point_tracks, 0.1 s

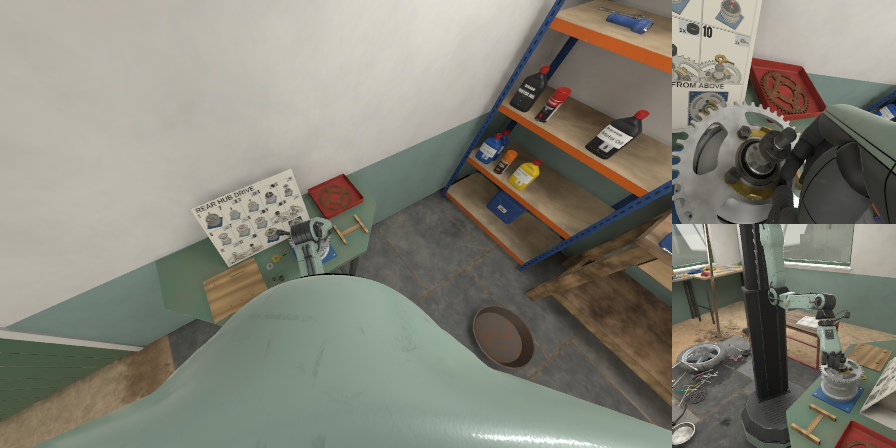R -77 68 958, -3 59 80, 33 -75 57, 0, tips 22 41 130, 24 69 131, 8 52 89, -13 48 79. Base. Head -3 58. Camera 992, 0 -53 -85
0: (314.8, 222.2, 0.862)
1: (315.1, 241.7, 0.952)
2: (317.0, 237.8, 0.964)
3: (0.022, 0.041, 0.130)
4: (0.024, 0.069, 0.131)
5: (0.008, 0.052, 0.089)
6: (-0.013, 0.048, 0.079)
base: (0.000, 0.000, 0.000)
head: (-0.055, 1.013)

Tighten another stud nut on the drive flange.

0: (314.9, 222.2, 0.862)
1: (315.0, 241.7, 0.953)
2: (317.1, 237.8, 0.964)
3: (0.023, 0.039, 0.129)
4: (0.025, 0.064, 0.131)
